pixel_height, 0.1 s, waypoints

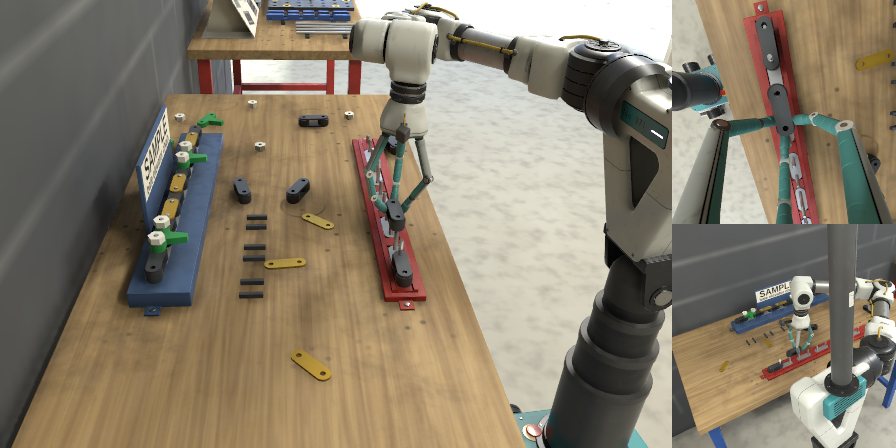R 122 588 1003, -4 100 -6, -79 0 61, 22, tips 0 -16 199, 16 11 199, -14 10 199. Base. Camera 666, 1 53 85, 100 -3 0

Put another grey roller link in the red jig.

R392210066501500499485t500517494i473486488m525488490
